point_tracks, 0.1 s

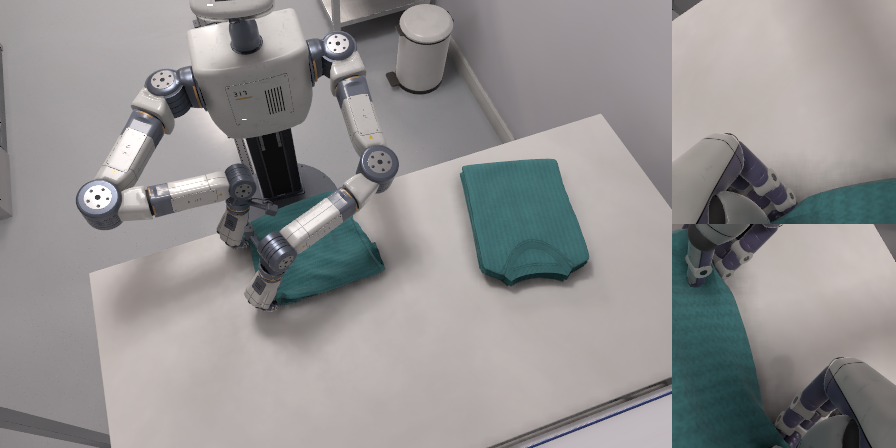R -247 47 1469, 16 29 95, -51 84 -17, 3, tips 15 35 125, 18 53 126, 4 52 126, -13 48 122, -28 49 109. L -178 185 1395, 22 30 93, 72 -69 6, 3, tips 16 -32 125, 21 -50 126, 4 -49 127, -13 -48 122, -28 -49 109. Base. Camera 1333, -4 -46 -89
0: (231.3, 227.9, 1.356)
1: (248.4, 236.4, 1.471)
2: (244.0, 243.3, 1.467)
3: (0.015, 0.035, 0.125)
4: (0.018, 0.053, 0.126)
5: (0.004, 0.052, 0.126)
6: (-0.013, 0.048, 0.122)
7: (-0.028, 0.049, 0.109)
10: (250.9, 284.3, 1.283)
11: (270.7, 290.2, 1.395)
12: (264.4, 296.3, 1.394)
13: (0.016, -0.032, 0.125)
14: (0.021, -0.050, 0.126)
15: (0.004, -0.049, 0.127)
16: (-0.013, -0.048, 0.122)
17: (-0.028, -0.049, 0.109)
base: (0.000, 0.000, 0.000)

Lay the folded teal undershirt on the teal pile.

0: (231.0, 227.1, 1.351)
1: (247.7, 236.0, 1.466)
2: (243.9, 242.1, 1.463)
3: (0.018, 0.063, 0.112)
4: (0.019, 0.036, 0.119)
5: (0.005, 0.042, 0.121)
6: (-0.013, 0.047, 0.121)
7: (-0.028, 0.050, 0.109)
10: (251.1, 283.8, 1.278)
11: (270.5, 290.2, 1.390)
12: (265.0, 295.5, 1.389)
13: (0.018, -0.063, 0.113)
14: (0.020, -0.035, 0.119)
15: (0.005, -0.039, 0.122)
16: (-0.012, -0.047, 0.121)
17: (-0.027, -0.049, 0.109)
